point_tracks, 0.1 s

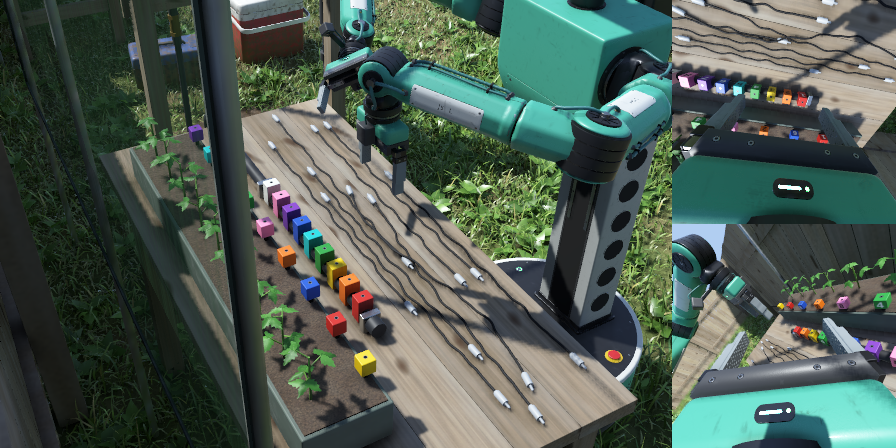R 20 -267 1668, -13 73 -67, -84 27 47, 110. L 85 -99 1499, 1 79 61, 47 54 -70, 110. Base. Camera 1123, -1 -79 -61
0: (351.5, 62.1, 1.748)
1: (371.2, 85.0, 1.637)
2: (318.9, 106.6, 1.698)
10: (381.5, 115.4, 1.425)
11: (398.1, 188.2, 1.453)
12: (363.3, 154.4, 1.545)
base: (0.000, 0.000, 0.000)

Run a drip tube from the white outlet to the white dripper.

0: (337.2, 68.7, 1.760)
1: (331.5, 92.5, 1.644)
2: (297.5, 114.6, 1.745)
10: (381.7, 115.4, 1.425)
11: (398.2, 188.2, 1.453)
12: (363.4, 154.3, 1.545)
